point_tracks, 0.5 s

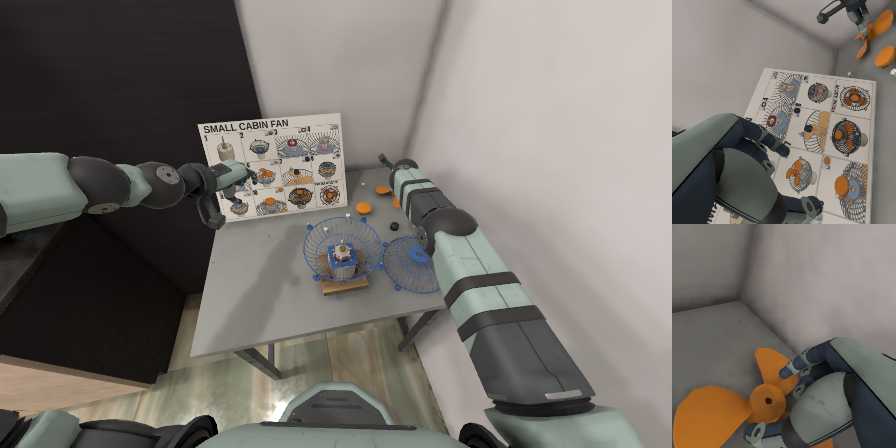R 226 -134 809, -23 32 92, 86 -38 35, 34, tips 13 7 104, 13 72 105, 5 36 62, -8 34 55. L -214 -79 534, 0 30 96, -52 81 -25, 31, tips 13 -9 104, 13 -69 105, 5 -37 62, -8 -34 56. Base. Camera 560, 0 -66 -75
0: (416.3, 167.7, 0.698)
1: (391.7, 188.3, 0.799)
2: (403.2, 183.5, 0.818)
3: (0.013, 0.007, 0.104)
4: (0.013, 0.072, 0.105)
5: (0.005, 0.036, 0.062)
6: (-0.008, 0.034, 0.055)
10: (221.3, 161.7, 0.420)
11: (238.7, 198.0, 0.528)
12: (252.0, 181.5, 0.541)
13: (0.013, -0.009, 0.104)
14: (0.013, -0.069, 0.105)
15: (0.005, -0.037, 0.062)
16: (-0.008, -0.034, 0.056)
base: (0.000, 0.000, 0.000)

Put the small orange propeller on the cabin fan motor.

0: (414.1, 172.8, 0.716)
1: (390.3, 192.3, 0.817)
2: (401.6, 187.4, 0.836)
3: (0.013, 0.006, 0.105)
4: (0.013, 0.071, 0.105)
5: (0.005, 0.036, 0.063)
10: (221.3, 161.7, 0.420)
11: (238.7, 198.1, 0.528)
12: (252.1, 181.5, 0.541)
13: (0.012, -0.009, 0.104)
